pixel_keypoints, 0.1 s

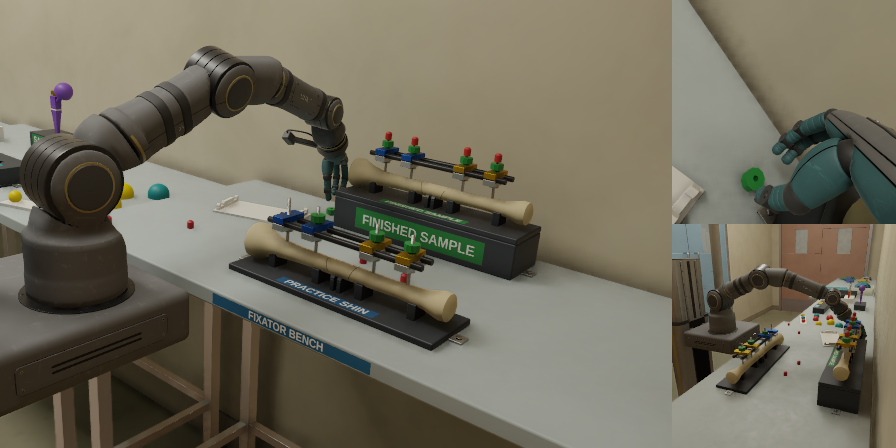R -6 -67 1420, -7 95 31, 41 -25 88, 34, tips 12 16 105, 20 62 106, 5 62 105. Base. Camera 423, 7 -95 -31

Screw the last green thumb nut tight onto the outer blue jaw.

R499378502491463504500457500t500500500i500500500m500500500 B500500500
